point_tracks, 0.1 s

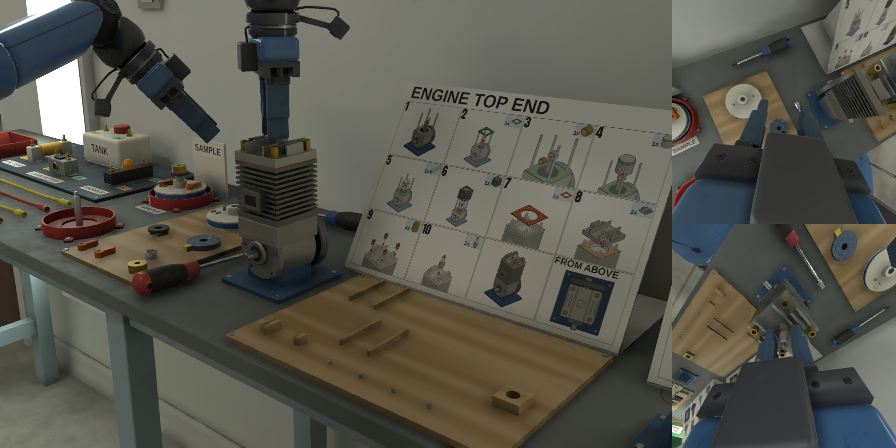R -83 -131 1025, 0 95 32, -29 -30 91, 23. L -200 -149 1169, 65 65 38, 23 31 -92, 45. Base. Camera 415, 0 -95 -31
0: (272.1, 36.1, 0.987)
1: (277.6, 129.7, 1.005)
2: (270.8, 123.7, 1.045)
10: (147.9, 70.6, 1.123)
11: (207.4, 131.2, 1.139)
12: (204.4, 123.2, 1.198)
base: (0.000, 0.000, 0.000)

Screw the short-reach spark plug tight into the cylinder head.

0: (272.2, 36.3, 0.988)
1: (276.2, 128.2, 1.016)
2: (272.4, 125.4, 1.035)
10: (148.0, 70.6, 1.123)
11: (207.4, 131.2, 1.139)
12: (204.4, 123.2, 1.198)
